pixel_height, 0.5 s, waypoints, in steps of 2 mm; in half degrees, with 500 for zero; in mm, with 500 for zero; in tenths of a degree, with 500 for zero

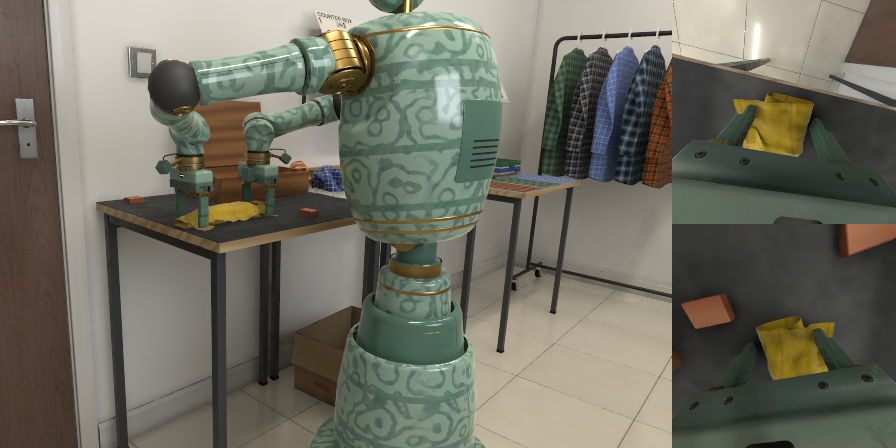R -200 278 1386, 0 100 0, 75 0 -66, 79. L -333 278 1220, 0 100 1, -75 0 66, 76. Base. Camera 1094, 1 22 98, 100 -4 0

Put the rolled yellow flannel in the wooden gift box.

R257208407500500500500 L192219407 B500500500
